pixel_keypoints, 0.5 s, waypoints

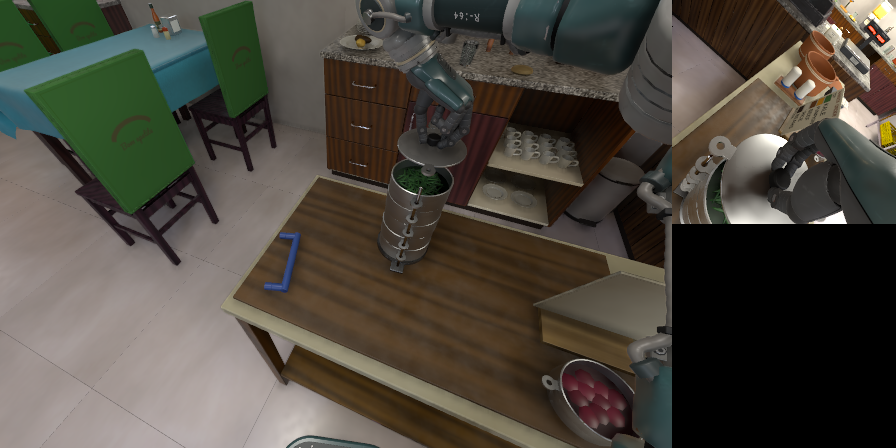R 176 -155 497, 0 66 75, 96 22 -19, 16, tips 14 31 125, 24 62 125, 6 62 125, -10 43 56, -22 42 51. Base. Head 7 49. Camera 602, 0 -66 -75

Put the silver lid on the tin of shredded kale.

R608298570584394553595396559t501516495i499492497m500492497r500500500l500500500 B500500499
